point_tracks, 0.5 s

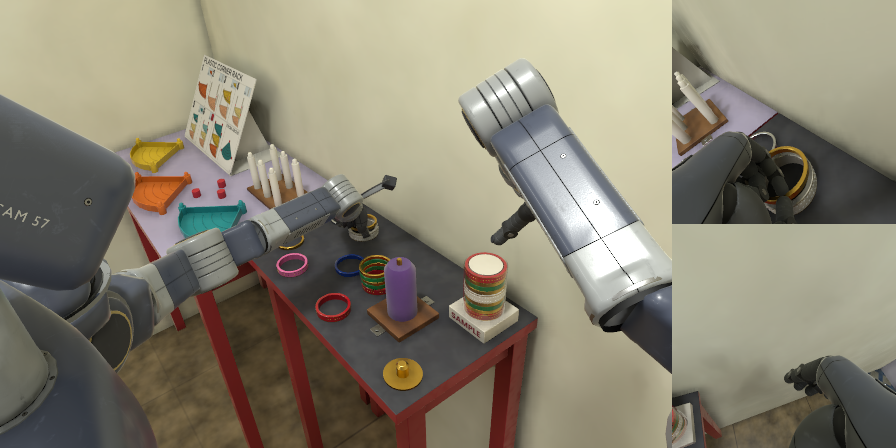R 260 26 628, -4 59 81, 98 17 -8, 96, tips 15 -12 123, 21 106 124, 4 106 125, -13 107 122, -28 104 102. L 68 17 1216, 34 69 63, 23 59 -77, 0, tips 17 -37 105, 19 -53 107, 6 -44 67, -10 -41 60, -22 -41 54. Base. Camera 718, -12 -83 -55
0: (591.0, 179.8, 0.532)
1: (499.9, 236.3, 0.633)
2: (596.2, 252.9, 0.624)
3: (0.015, -0.012, 0.123)
4: (0.021, 0.106, 0.124)
5: (0.004, 0.106, 0.125)
6: (-0.013, 0.107, 0.122)
7: (-0.028, 0.104, 0.102)
10: (347.3, 193.3, 1.140)
11: (365.1, 233.0, 1.208)
12: (362.8, 227.8, 1.223)
13: (0.017, -0.037, 0.105)
14: (0.019, -0.053, 0.107)
15: (0.006, -0.044, 0.067)
16: (-0.010, -0.041, 0.060)
17: (-0.022, -0.041, 0.054)
base: (0.000, 0.000, 0.000)

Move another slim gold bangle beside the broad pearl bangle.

0: (590.7, 179.8, 0.532)
1: (499.6, 236.2, 0.633)
2: (595.9, 252.8, 0.624)
10: (348.1, 196.5, 1.144)
11: (365.8, 235.6, 1.213)
12: (363.5, 230.4, 1.228)
13: (0.017, -0.035, 0.106)
14: (0.019, -0.055, 0.108)
15: (0.006, -0.045, 0.067)
16: (-0.011, -0.041, 0.060)
17: (-0.021, -0.041, 0.054)
